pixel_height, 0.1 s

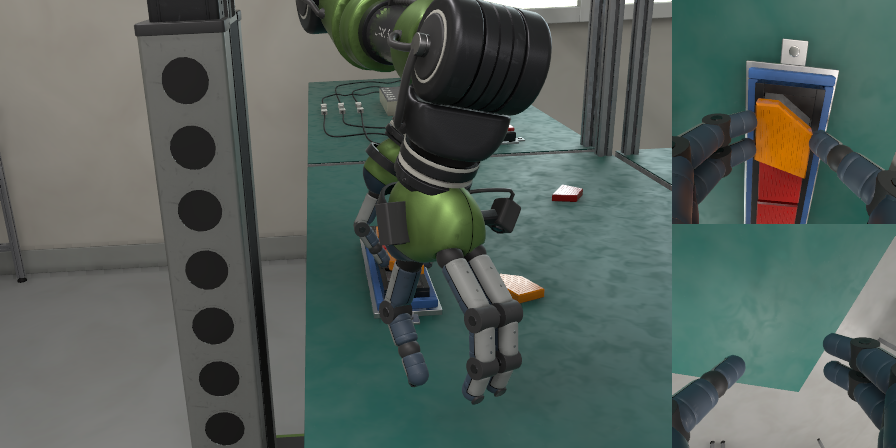R 73 294 480, 8 93 -35, 56 -33 -76, 58, tips 0 -38 145, 12 37 147, -12 37 147. L 73 354 867, 3 100 0, -100 3 -4, 37, tips 0 27 145, 12 -28 146, -12 -28 146. Base. Camera 420, -2 34 94, 100 5 0

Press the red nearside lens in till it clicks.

R448371126500500500501t500500500i500501500m500500500 L402260057500501500485t500491498i500508498m500508498 B500500500
